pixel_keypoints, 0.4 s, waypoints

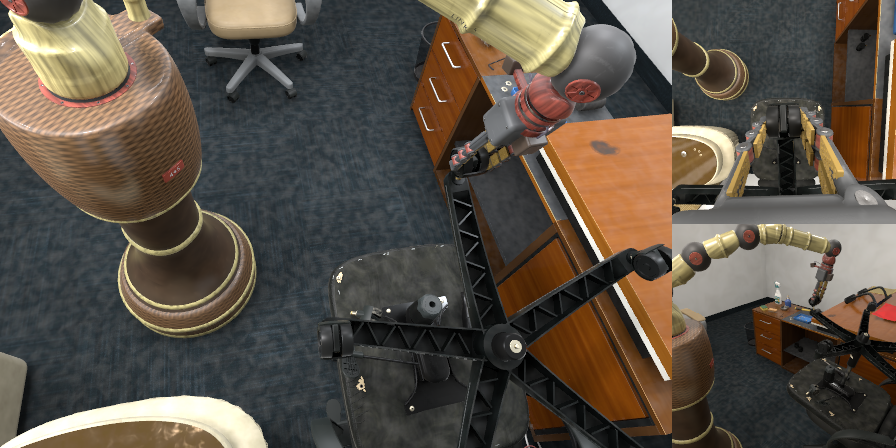R 244 -115 727, -16 24 96, 96 -18 20, 48. Camera 1729, 9 -49 -87

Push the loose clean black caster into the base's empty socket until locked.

R670359510618408510648401507
